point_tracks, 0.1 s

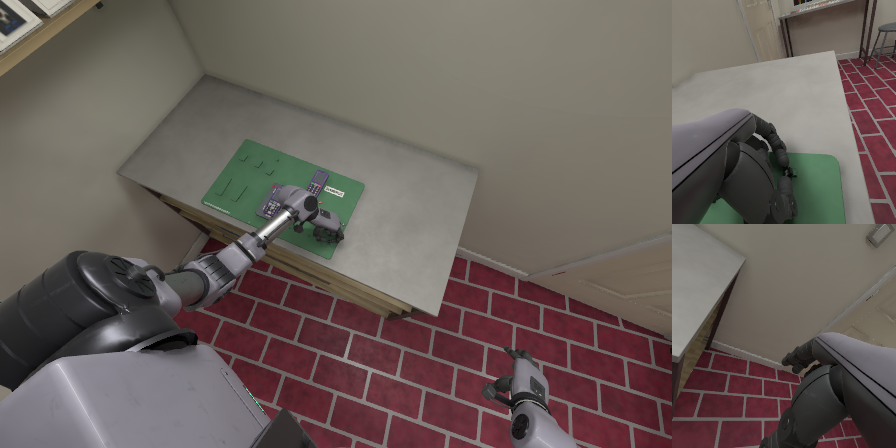R 415 371 667, 0 38 92, 70 -66 27, 96, tips 15 -12 123, 26 105 124, 5 106 125, -16 106 122, -40 102 103. L -25 61 925, -2 68 74, -100 6 -8, 3, tips 15 -33 108, 22 -60 110, 5 -43 74, -11 -40 66, -27 -37 60. Base. Head 45 68. Camera 889, 0 -38 -93
0: (531.3, 376.6, 0.556)
1: (486.2, 388.2, 0.651)
2: (510.5, 351.1, 0.683)
3: (0.015, -0.012, 0.123)
4: (0.026, 0.105, 0.124)
5: (0.005, 0.106, 0.125)
6: (-0.016, 0.106, 0.122)
7: (-0.040, 0.102, 0.103)
10: (327.8, 216.6, 0.836)
11: (324.7, 240.5, 0.924)
12: (331.3, 240.0, 0.926)
13: (0.015, -0.033, 0.108)
14: (0.022, -0.060, 0.110)
15: (0.005, -0.043, 0.074)
16: (-0.011, -0.040, 0.066)
17: (-0.027, -0.037, 0.060)
base: (0.000, 0.000, 0.000)
head: (0.777, 1.181)

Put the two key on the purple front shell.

0: (531.3, 376.4, 0.556)
1: (486.2, 387.9, 0.651)
2: (510.5, 350.9, 0.683)
10: (327.8, 216.7, 0.839)
11: (324.8, 240.5, 0.927)
12: (331.3, 240.0, 0.929)
14: (0.022, -0.059, 0.110)
15: (0.005, -0.043, 0.075)
